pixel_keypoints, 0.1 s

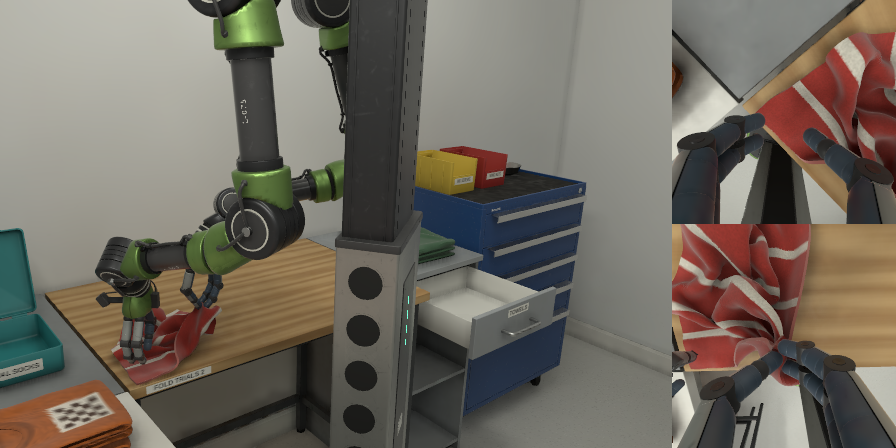R -306 177 1411, -8 94 34, 74 -17 66, 0, tips 0 -10 146, 12 3 147, -12 4 147. L -408 266 1298, -3 96 29, 9 -28 95, 38, tips 0 28 145, 12 -27 147, -12 -28 147. Base. Camera 1497, 3 -96 -28

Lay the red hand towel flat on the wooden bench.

R367542500t500525486i500482490m500480490 L305616507315683510303704506t500501500i500500500m500500500 B500500500
